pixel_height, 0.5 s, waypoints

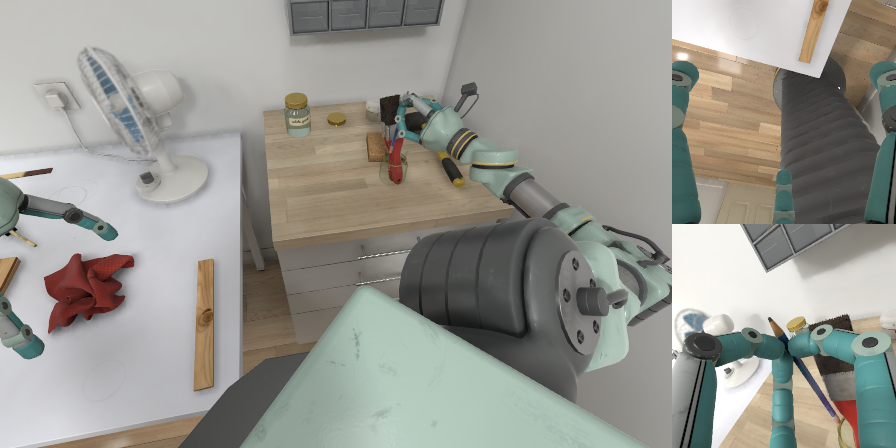R 145 389 680, -64 -9 76, 36 84 40, 3, tips 0 -9 133, 11 6 132, -7 3 133. L -330 322 196, 0 100 0, 57 0 82, 142, tips 0 82 147, 71 -41 147, -71 -41 147. Camera 628, 0 76 65, 100 0 0

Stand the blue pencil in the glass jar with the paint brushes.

R402112212494498503497t500504498i495497497m506498496 L036278306500500500500
